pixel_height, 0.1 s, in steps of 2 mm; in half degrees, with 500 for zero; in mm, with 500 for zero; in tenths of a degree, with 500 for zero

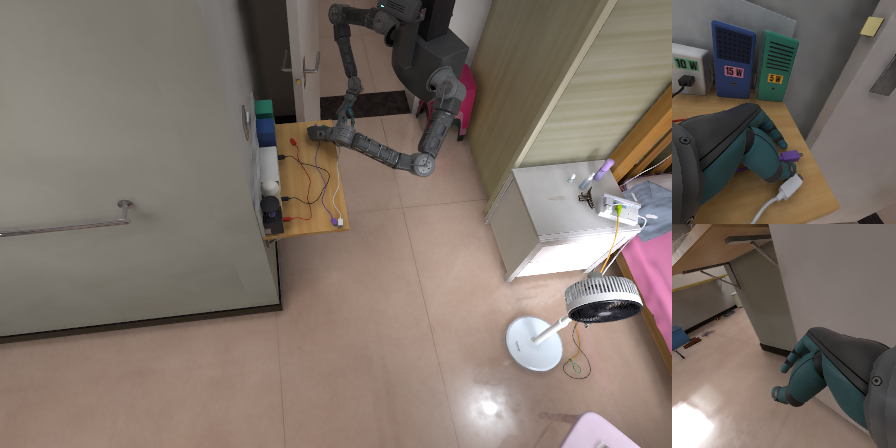R 89 1811 1622, 32 67 -67, -91 0 -42, 14, tips 15 27 124, 15 68 126, 6 43 74, -10 40 66. L -66 1544 1372, -9 67 74, 99 0 12, 13, tips 16 -27 124, 15 -67 125, 6 -43 74, -10 -41 66. Base. Camera 2357, 1 87 50, 100 -1 0

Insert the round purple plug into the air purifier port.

R347126273500500500501t500499500i499500500m500500500r500500500 L315128406500500500498t500498500i500503500m500500500r500500500 B500500500
